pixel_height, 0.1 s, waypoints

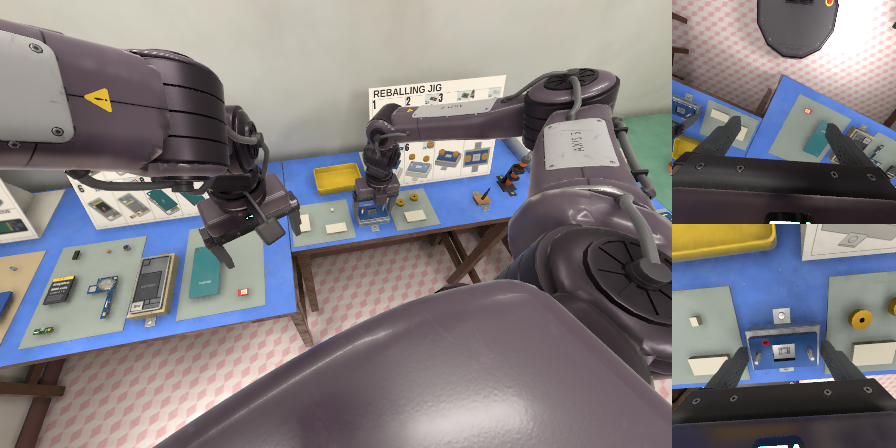R 109 625 480, 0 100 -1, 98 0 19, 93. L -122 385 225, 0 100 0, -85 0 -52, 110. Camera 664, 0 82 57, 100 0 0

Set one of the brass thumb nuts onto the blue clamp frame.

R375202066500492500500 L262243278500500500500
